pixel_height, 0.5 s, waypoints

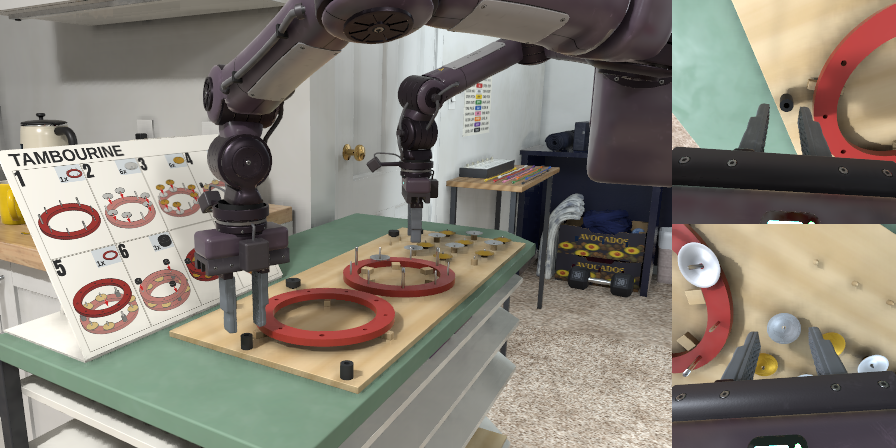R 164 277 1157, 0 100 0, 2 0 100, 51. L -119 282 697, 0 100 0, 83 0 55, 30. Base. Camera 334, 0 22 98, 100 0 0

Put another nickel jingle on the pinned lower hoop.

R413243034500501500500 L244318051 B500500500
